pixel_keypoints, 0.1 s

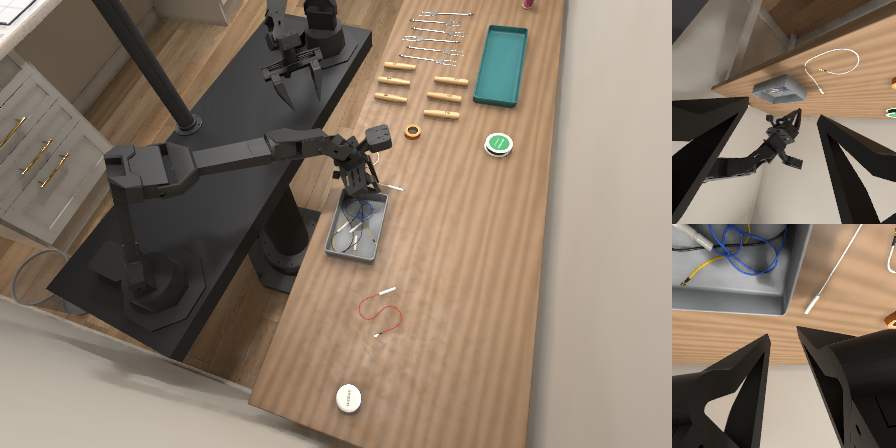R 97 -93 860, 64 35 68, -12 -83 54, 26. L -75 -307 909, 36 91 20, 92 -38 9, 66. Camera 818, -11 -46 -88

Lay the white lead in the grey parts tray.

R511394535545444519545421517 L451244500485307500453325500
